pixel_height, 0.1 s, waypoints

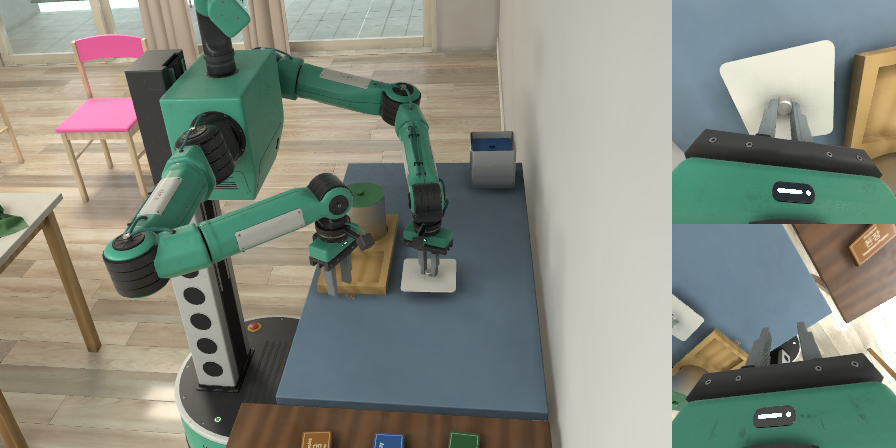R -76 889 1164, 0 100 0, -60 0 -80, 37. L 134 1083 1445, 1 100 -1, -86 1 50, 18. Base. Camera 1131, -5 54 84, 100 9 0

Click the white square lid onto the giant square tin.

R338282243500500499500 L433250074501500500482 B500500500
